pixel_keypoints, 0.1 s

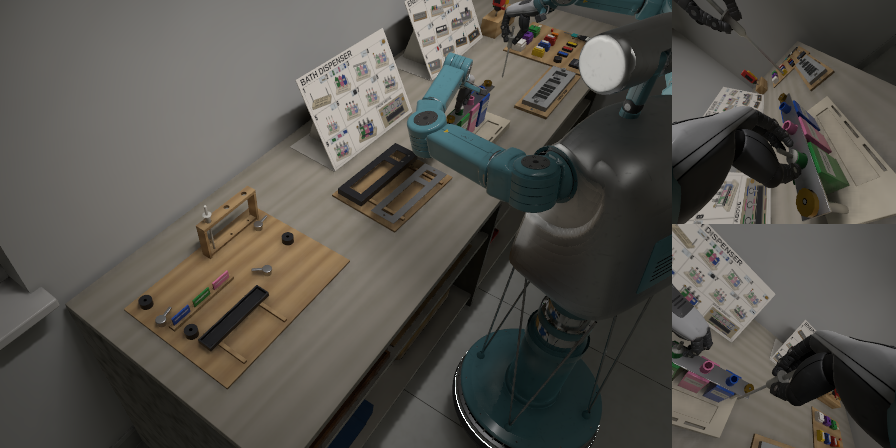R 515 -545 1654, 1 62 79, -66 -59 47, 7, tips 14 35 124, 24 58 126, 6 57 125. L 378 -363 1710, -2 62 78, -43 70 -57, 26, tips 15 -27 124, 24 -67 125, 7 -68 125. Base. Camera 1139, 1 -70 -72

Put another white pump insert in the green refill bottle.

R680167499673225500668221497t500505499i499498499m501498499 L630272500620328498625313502t500501500i500500500m500500500 B500500500
